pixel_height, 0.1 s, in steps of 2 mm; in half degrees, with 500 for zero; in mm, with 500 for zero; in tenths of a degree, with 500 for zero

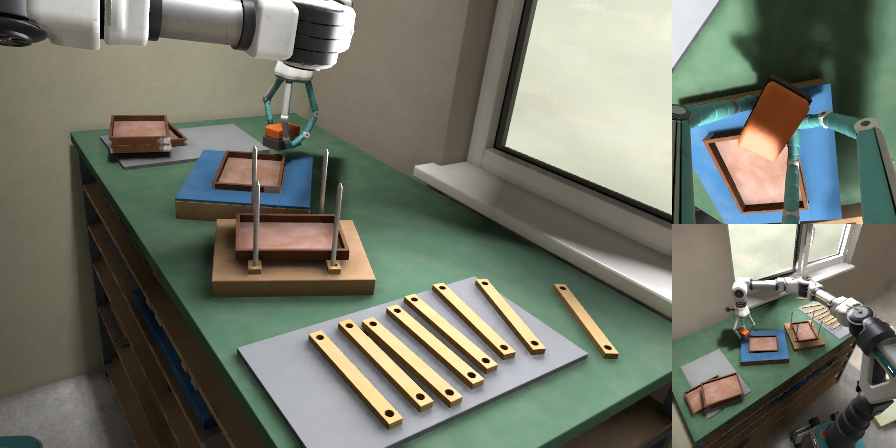R -80 410 1227, -7 100 -1, 76 4 -65, 37, tips 0 -40 198, 5 16 194, -5 17 194. Base. Camera 1290, 4 44 90, 100 -8 0

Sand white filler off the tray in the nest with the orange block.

R267140437500480498485t500536491i488480492m512479492 B500500500
